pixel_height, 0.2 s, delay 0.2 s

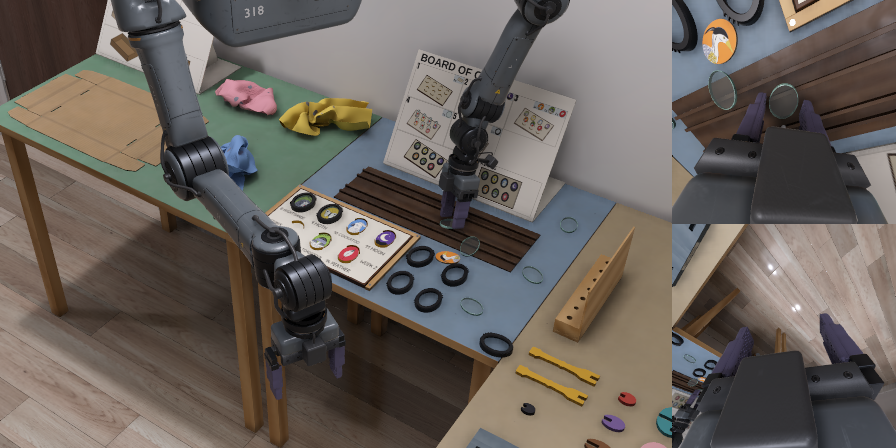R -49 1114 972, 0 100 0, -90 0 -43, 94. L 272 1332 1655, -11 98 -18, -37 13 92, 48. Base. Camera 1361, 0 63 77, 100 0 0

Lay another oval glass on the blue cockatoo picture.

R305377247 L451219022500500500486
